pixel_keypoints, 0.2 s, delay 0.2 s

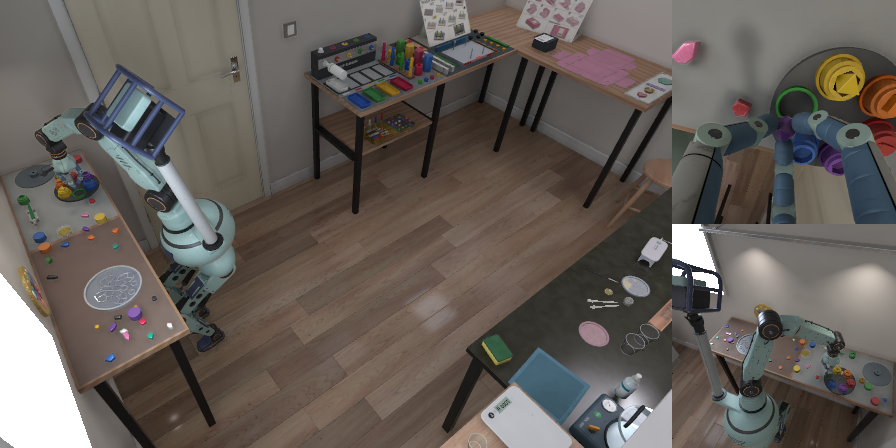R -1140 -176 2004, -1 70 71, -42 -65 63, 16, tips 0 -15 147, 14 8 147, -14 8 147. Base. Camera 1411, 1 -70 -71

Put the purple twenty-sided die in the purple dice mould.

R236384521247418523246415517t500503498i495497497m505497498 B500500500
